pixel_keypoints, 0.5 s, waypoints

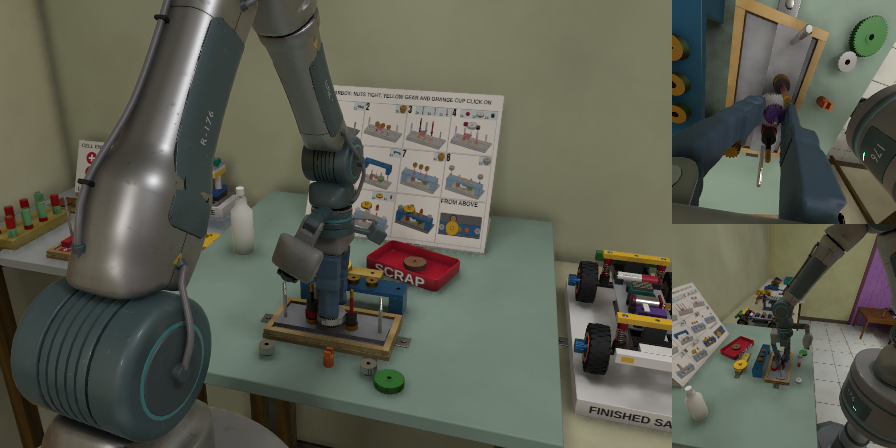R -10 137 977, -2 95 32, -29 30 -91, 25. Base. Camera 579, 0 -91 -40

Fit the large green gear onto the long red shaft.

R493479477497579478488595477 B500500500
